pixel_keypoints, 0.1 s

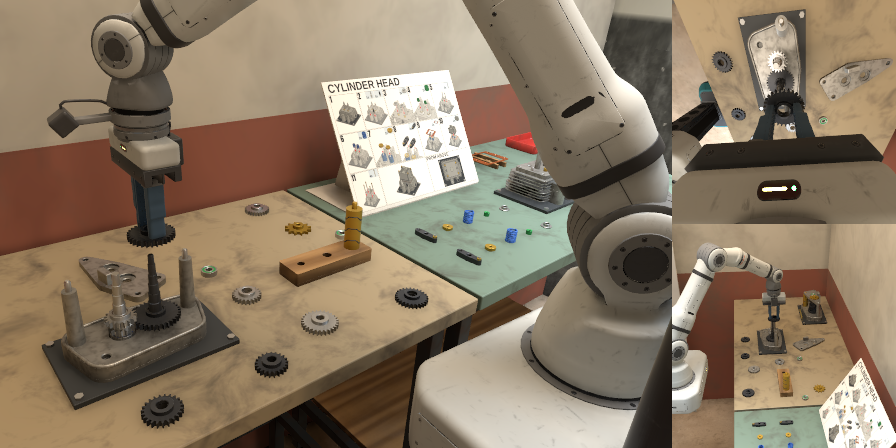R -242 -1 727, -5 90 43, -63 -36 69, 26. Base. Camera 496, 6 -90 -42

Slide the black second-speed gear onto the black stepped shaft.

R304374491318514496308499487 B500500500
